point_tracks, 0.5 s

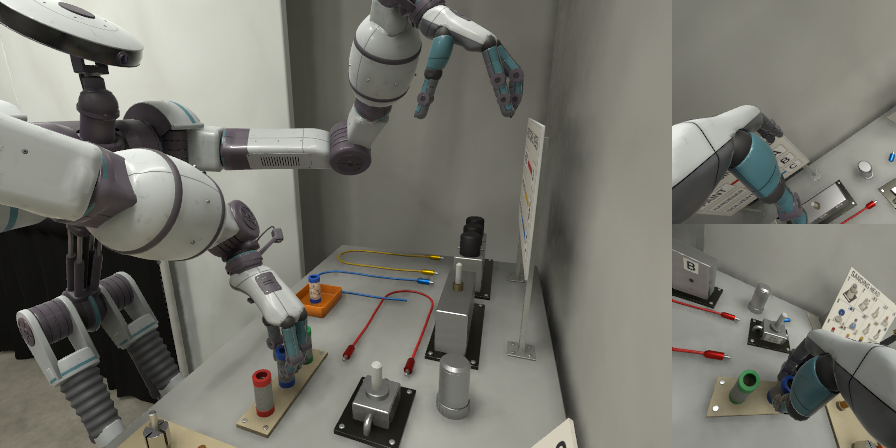R -89 237 665, 5 96 29, 66 19 -72, 22, tips 21 36 153, 30 79 155, 6 78 155. L 217 -199 639, 4 96 29, -88 -10 46, 119, tips 22 14 152, 30 -130 154, 6 -130 154. Base. Camera 1334, -4 -96 -29
0: (278.9, 295.3, 0.630)
1: (278.4, 350.9, 0.680)
2: (291.7, 361.4, 0.649)
3: (0.021, 0.036, 0.153)
4: (0.030, 0.079, 0.155)
5: (0.006, 0.078, 0.155)
10: (466.0, 29.2, 0.604)
11: (421.8, 108.5, 0.671)
12: (506.3, 104.9, 0.607)
13: (0.022, 0.014, 0.152)
14: (0.030, -0.130, 0.154)
15: (0.006, -0.130, 0.154)
base: (0.000, 0.000, 0.000)

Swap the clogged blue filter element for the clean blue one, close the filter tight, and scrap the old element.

0: (278.2, 287.8, 0.626)
1: (280.3, 346.3, 0.670)
2: (288.2, 352.3, 0.652)
3: (0.023, 0.049, 0.150)
4: (0.030, 0.073, 0.153)
5: (0.006, 0.073, 0.153)
10: (465.9, 29.4, 0.604)
11: (421.6, 108.6, 0.671)
12: (506.2, 105.0, 0.607)
